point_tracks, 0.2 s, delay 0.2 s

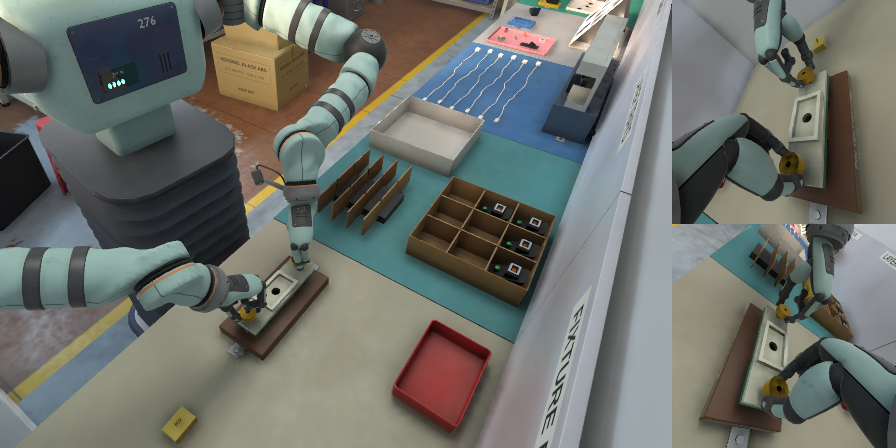R -147 147 675, -4 71 70, 84 -36 41, 11, tips 15 23 104, 13 56 105, 6 37 56. L -69 66 761, -4 70 72, -15 -71 69, 11, tips 11 -23 104, 13 -56 105, 6 -37 56. Base. Camera 657, 3 -70 -71
0: (237.8, 265.2, 0.591)
1: (238.4, 315.5, 0.669)
2: (255.5, 307.3, 0.682)
3: (0.015, 0.023, 0.104)
4: (0.013, 0.056, 0.105)
5: (0.006, 0.037, 0.056)
10: (296.4, 212.1, 0.675)
11: (297.2, 251.7, 0.771)
12: (298.7, 264.3, 0.750)
13: (0.011, -0.023, 0.104)
14: (0.013, -0.056, 0.105)
15: (0.006, -0.037, 0.056)
base: (0.000, 0.000, 0.000)

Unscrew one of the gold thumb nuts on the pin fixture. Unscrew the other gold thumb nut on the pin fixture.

0: (236.9, 265.7, 0.590)
1: (244.0, 318.8, 0.664)
2: (250.5, 303.6, 0.685)
3: (0.014, 0.022, 0.104)
4: (0.013, 0.057, 0.105)
10: (295.8, 211.7, 0.674)
11: (291.7, 254.5, 0.765)
12: (304.1, 261.9, 0.754)
13: (0.011, -0.022, 0.104)
14: (0.013, -0.057, 0.105)
